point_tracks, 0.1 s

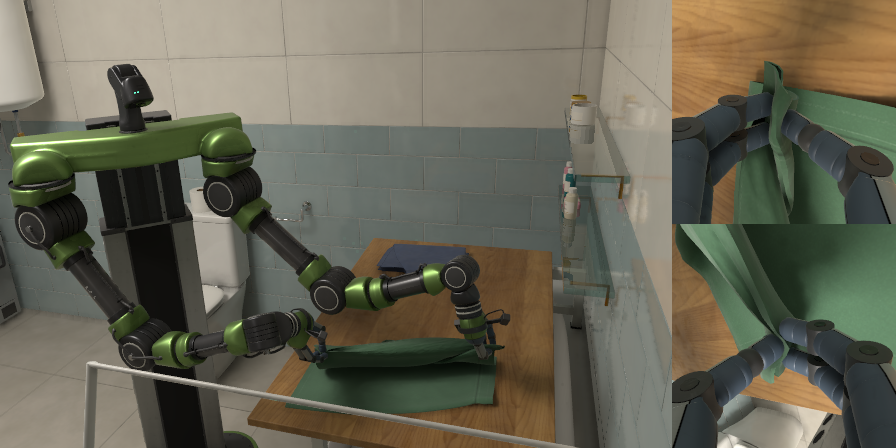R -38 318 1447, 43 61 66, -38 79 -49, 0, tips 0 -9 144, 12 6 146, -12 5 146. L 374 308 1433, 45 64 63, -18 75 -64, 1, tips 0 4 145, 12 -14 146, -12 -14 146. Base. Camera 909, -5 -93 -35
0: (296.8, 326.7, 1.368)
1: (321.2, 347.1, 1.452)
2: (318.1, 354.3, 1.442)
3: (0.000, -0.009, 0.144)
4: (0.012, 0.006, 0.146)
5: (-0.012, 0.005, 0.146)
10: (472.2, 322.4, 1.358)
11: (486.8, 352.0, 1.426)
12: (486.9, 344.4, 1.440)
13: (0.000, 0.004, 0.145)
14: (0.012, -0.014, 0.146)
15: (-0.012, -0.014, 0.146)
base: (0.000, 0.000, 0.000)

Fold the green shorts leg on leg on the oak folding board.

0: (294.4, 338.0, 1.358)
1: (319.0, 355.8, 1.446)
2: (316.2, 363.3, 1.436)
3: (0.000, 0.017, 0.129)
4: (0.012, -0.016, 0.135)
5: (-0.012, -0.015, 0.135)
10: (470.4, 334.4, 1.345)
11: (485.9, 360.3, 1.419)
12: (486.1, 352.7, 1.430)
13: (0.000, -0.022, 0.128)
14: (0.012, 0.007, 0.137)
15: (-0.012, 0.007, 0.136)
